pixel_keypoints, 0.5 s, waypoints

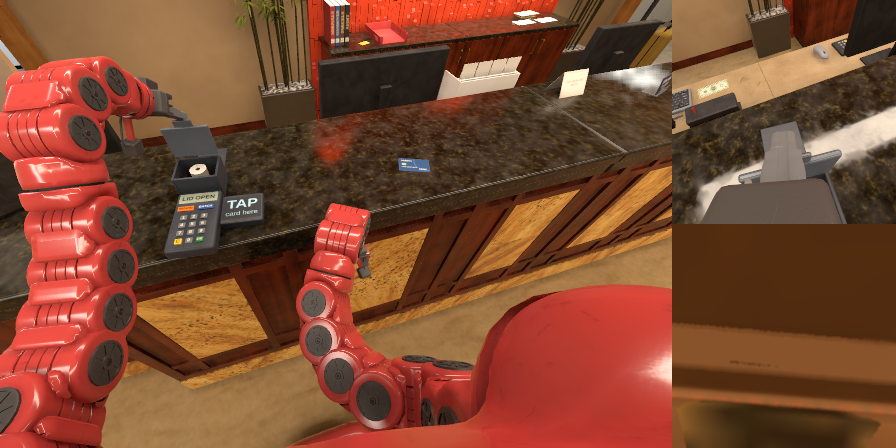R 32 147 802, 0 64 77, 96 -23 19, 80. L -347 -241 634, 1 -18 98, 100 2 -1, 0. Camera 1701, 0 -63 -77

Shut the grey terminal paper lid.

R512541500493583500527569500 L313384484353395488344395488
